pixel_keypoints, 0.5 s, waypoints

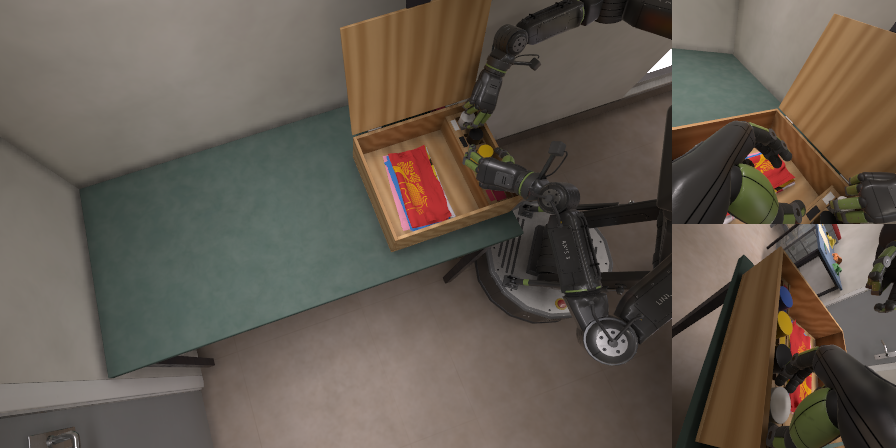R 389 -316 1234, -33 28 90, -9 94 -33, 42, tips 15 18 124, 25 75 125, 6 75 125, -10 43 56, -22 42 51. L 368 -179 1044, 4 -57 82, 100 0 -4, 46, tips 15 -17 125, 24 -77 125, 6 -77 125, -10 -40 66, -21 -39 59. Base. Camera 1194, -3 -32 -95

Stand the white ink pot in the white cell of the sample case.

R661298488632318490633349488t500498500i500500500m500500500r500500500l500500500 L661425500660390500636391500t500500500i500500500m500501500r500500500l499499499 B500500500
